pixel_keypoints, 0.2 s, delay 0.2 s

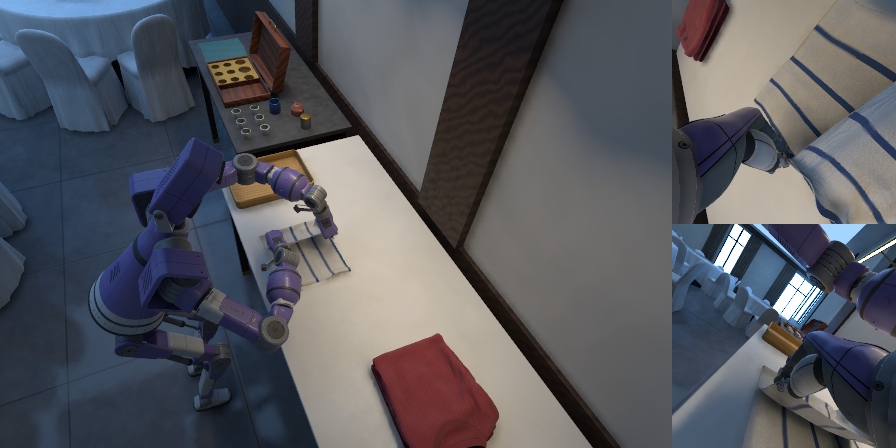R -257 85 1726, -20 27 94, -31 -93 20, 0, tips 13 46 123, 22 50 125, 3 49 127, -12 47 122. L -39 35 1780, 3 18 98, -43 -89 18, 0, tips 11 -47 124, 21 -49 125, 5 -52 127, -13 -47 122. Base. Camera 1416, 4 -66 -75

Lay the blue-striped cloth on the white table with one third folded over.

R439532499437543499436536499t508537477i497475487m502485490r500500500 L490516499491517499493523500t509462477i497525487m500515491r500500500 B500500500
